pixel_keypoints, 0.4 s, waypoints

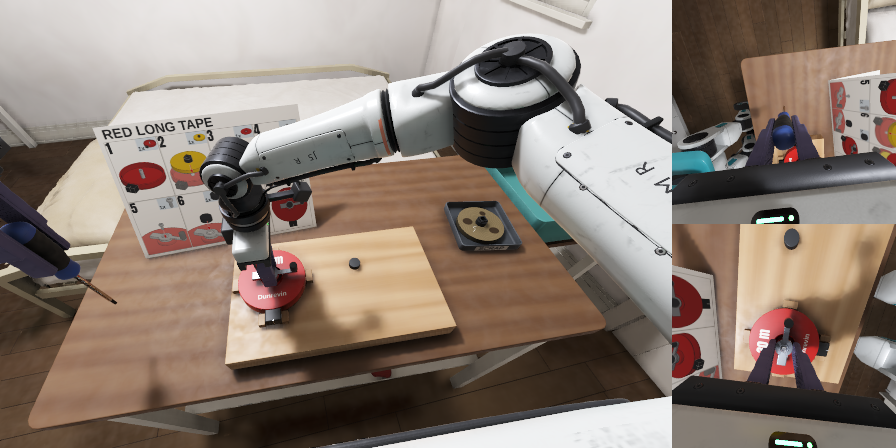R -132 96 546, 0 64 77, 17 75 -63, 31. L -378 42 359, 0 64 76, -19 -75 63, 29. Base. Head -8 50. Camera 1347, 0 -64 -77

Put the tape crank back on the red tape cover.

R420515500433549510433593490 L126443498219527492204566506 B500500500
